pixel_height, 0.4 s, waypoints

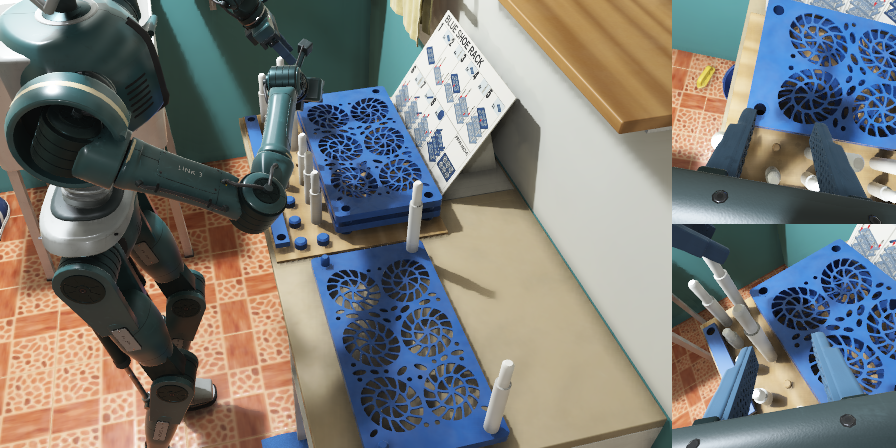R -79 851 1326, 12 63 77, 99 -1 -15, 48. L -122 855 1511, 56 82 12, 20 0 -98, 47. Base. Camera 1086, -1 69 73, 100 1 0

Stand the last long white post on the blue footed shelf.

R288077220502487500500 L278048217500496500500 B500500500
